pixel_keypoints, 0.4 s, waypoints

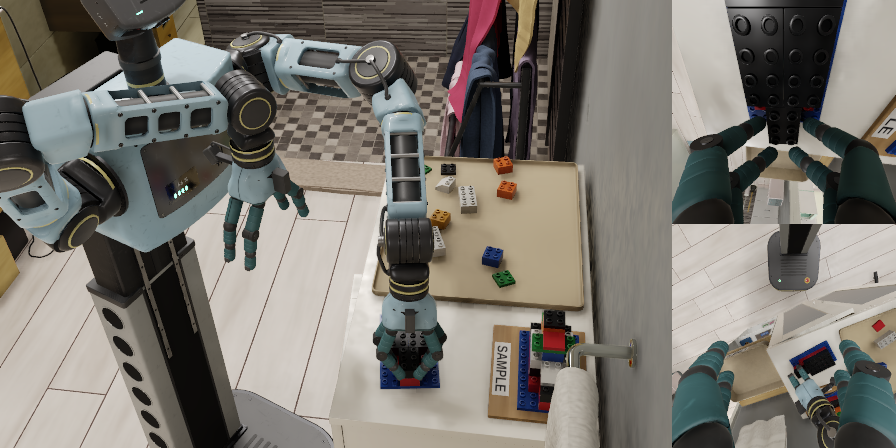R -101 10 1210, 8 76 64, 55 -57 61, 112, tips 19 -66 131, 19 66 131, -19 66 131, -19 -66 131. L 116 223 1297, 5 90 43, 100 -2 -7, 37, tips 18 27 130, 19 -27 131, -19 -15 129, -19 13 130. Base. Camera 1062, -8 -76 -64

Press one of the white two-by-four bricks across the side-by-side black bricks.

R419411500403548500457471500 L572590492592690492553690492t501500502i500500500m500489501r500514501 B500500500
